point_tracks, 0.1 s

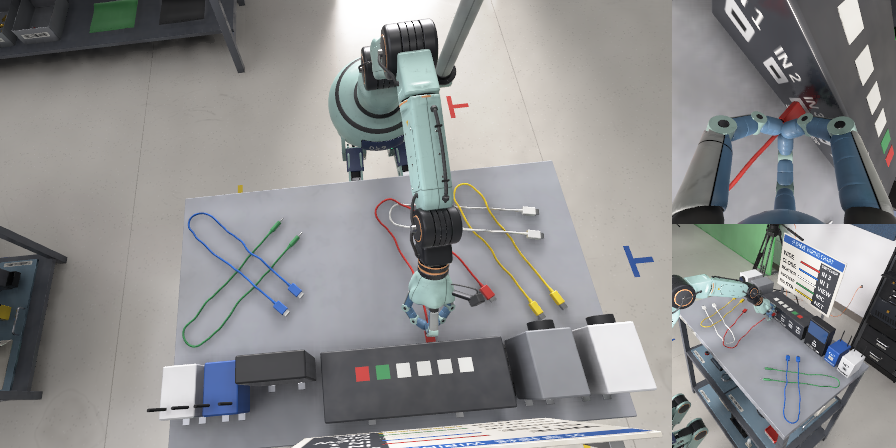R 197 223 877, 5 87 48, -89 26 -37, 1, tips 0 -10 133, 5 3 130, -8 7 133. Base. Camera 948, -7 -39 -92
0: (431.0, 282.6, 0.819)
1: (431.6, 326.1, 0.881)
2: (423.6, 329.6, 0.874)
3: (0.000, -0.010, 0.133)
4: (0.005, 0.003, 0.130)
5: (-0.008, 0.007, 0.133)
base: (0.000, 0.000, 0.000)

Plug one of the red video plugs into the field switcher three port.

0: (430.6, 280.4, 0.820)
1: (433.4, 323.0, 0.884)
2: (420.9, 328.4, 0.872)
3: (0.000, -0.015, 0.132)
4: (0.012, 0.007, 0.132)
5: (-0.013, 0.008, 0.132)
